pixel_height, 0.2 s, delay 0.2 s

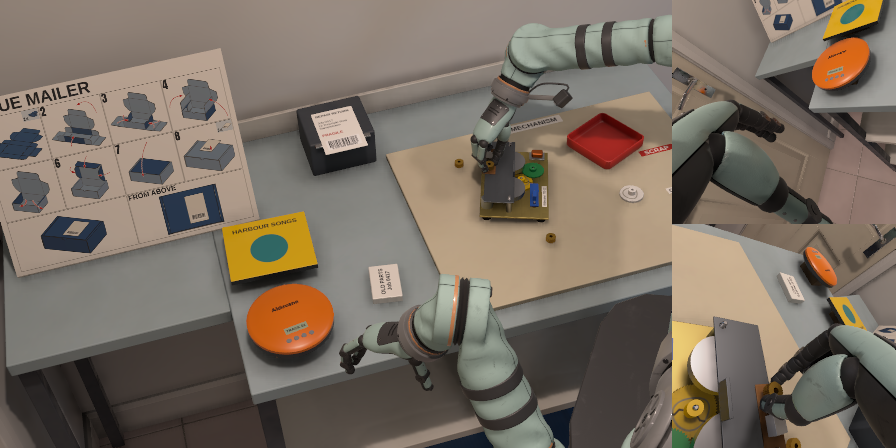R 167 1153 1251, 0 100 0, -80 0 -61, 4, tips 12 27 105, 14 50 105, 6 37 53. L -16 1028 739, 0 100 0, 92 0 -40, 81, tips 13 10 103, 18 -89 104, 3 -89 105. Base. Camera 1222, -6 71 70, 100 8 0

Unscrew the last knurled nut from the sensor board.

R489162069500536500502t500499500i500501500m500500500 L389371194500500500500 B500500500
